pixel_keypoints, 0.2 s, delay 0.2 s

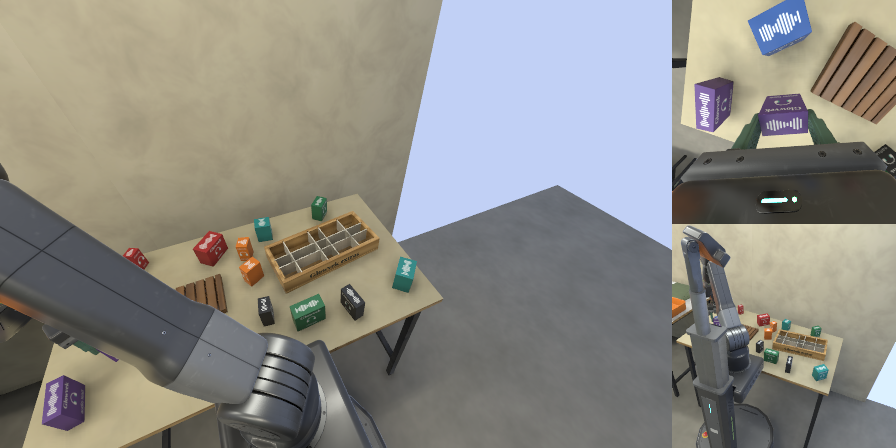R -539 268 640, 0 72 70, 58 -57 59, 62. Base. Camera 769, 0 -72 -70

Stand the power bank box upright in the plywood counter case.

R272579494285640499317606491 B500500500
